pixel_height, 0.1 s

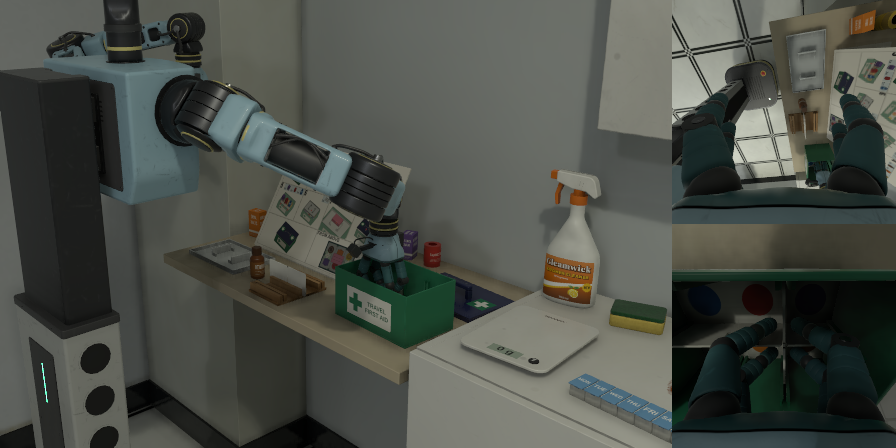R 96 616 1441, -1 100 1, -64 -1 77, 13, tips 19 -15 131, 19 15 131, -19 15 131, -19 -15 131. L -337 317 1742, 0 100 0, 84 0 55, 112, tips 19 66 131, 19 -66 131, -19 -66 131, -19 66 131. Base. Camera 669, 0 31 95, 100 0 0

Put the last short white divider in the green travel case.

R381286066500500500499t500500500i500500500m500500500r500499500 L191124352 B500500500
